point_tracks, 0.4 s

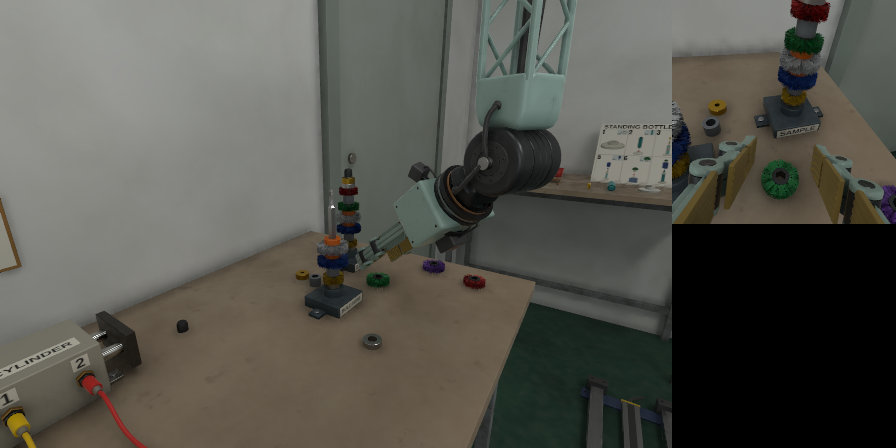R 92 63 728, -38 42 82, 85 -17 49, 66. Camera 351, -2 -95 -30
0: (412.9, 229.8, 0.630)
1: (362.7, 258.3, 0.707)
2: (396.1, 249.2, 0.749)

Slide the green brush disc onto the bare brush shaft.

0: (412.0, 241.5, 0.637)
1: (362.5, 268.5, 0.714)
2: (395.6, 258.8, 0.756)
